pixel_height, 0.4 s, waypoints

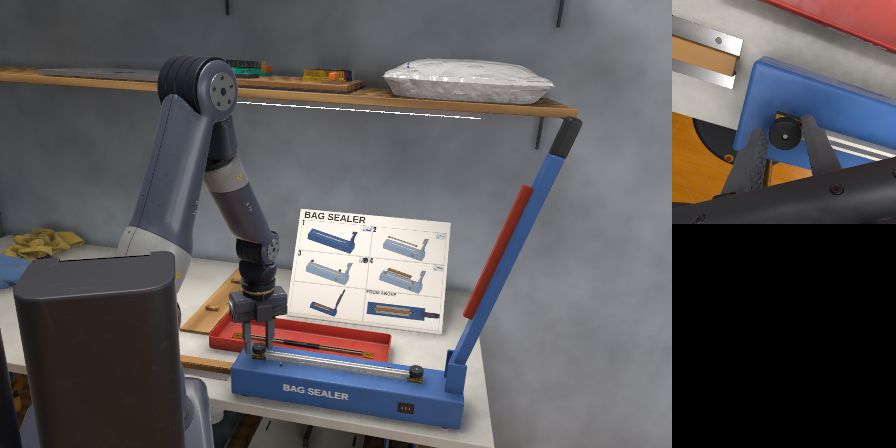R -136 586 928, 0 100 -1, 91 0 41, 35. Base. Camera 685, 1 32 95, 100 -5 0

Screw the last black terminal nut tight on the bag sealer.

R258344099499397501500 B500500500
